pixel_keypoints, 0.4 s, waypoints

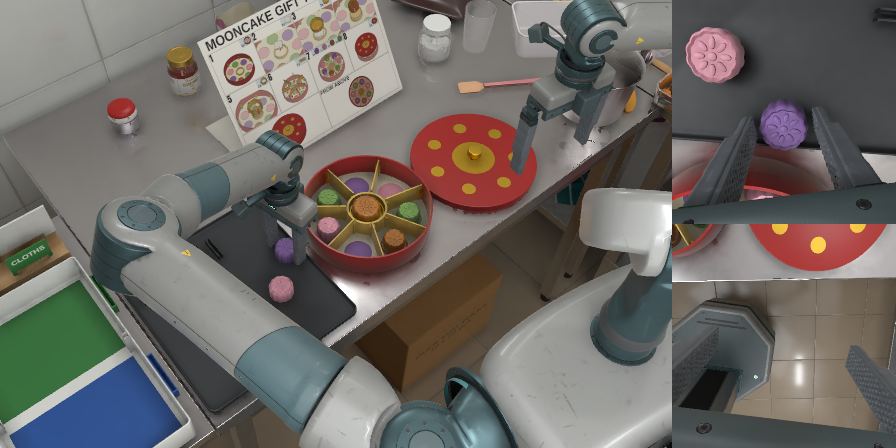R 365 -126 1233, 0 60 80, 87 -39 29, 128. L -95 46 1385, 0 60 80, -79 -49 37, 57. Camera 1159, 0 -60 -80

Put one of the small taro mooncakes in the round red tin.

R729311500677412500745366500 L446476501439523498461546503
